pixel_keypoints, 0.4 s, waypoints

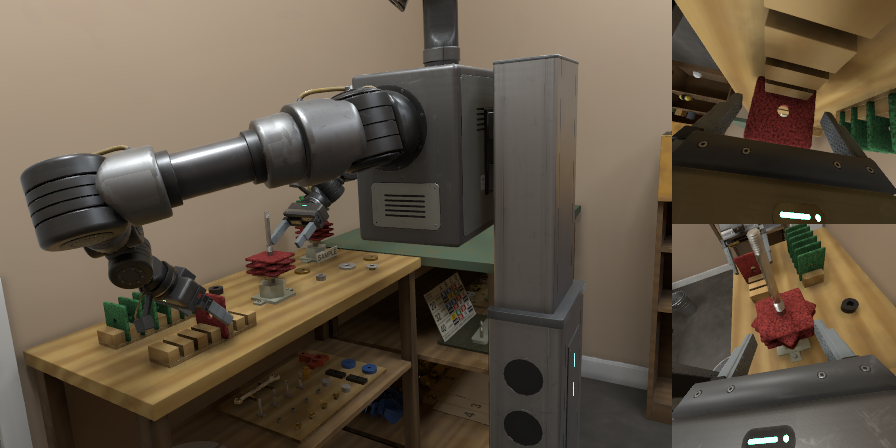R -126 42 1328, -49 68 -54, -77 -6 63, 80. L -261 180 1048, 45 56 70, -82 -6 57, 110. Base. Camera 418, -6 -98 -19

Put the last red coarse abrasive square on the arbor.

R507467544490517560471511566 L332594503354630496389642509 B500500500
